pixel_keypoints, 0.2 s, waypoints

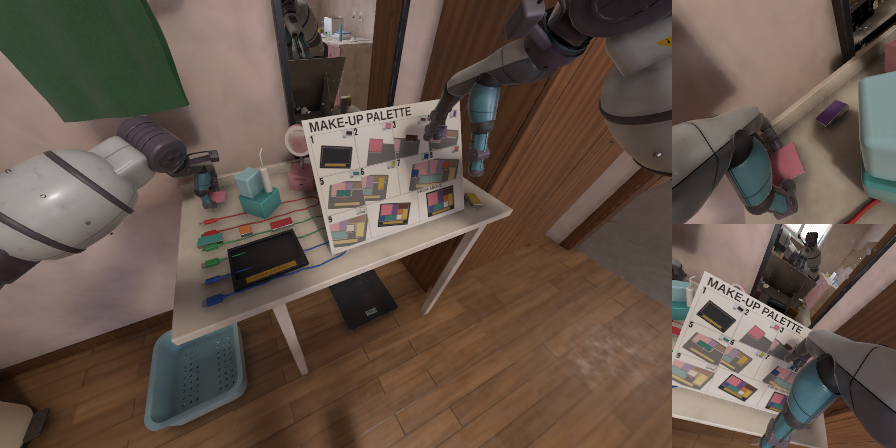R 220 -145 424, 0 71 70, -22 -68 70, 119, tips 21 -14 152, 30 130 154, 6 130 155. L -370 -80 683, 0 71 70, 27 68 -69, 35, tips 23 -20 141, 23 -95 143, 9 -56 79. Base. Camera 433, 0 -71 -70

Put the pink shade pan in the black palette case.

R643272499 L359402489377462498378451483t501494499i501504499m500500500 B500500500
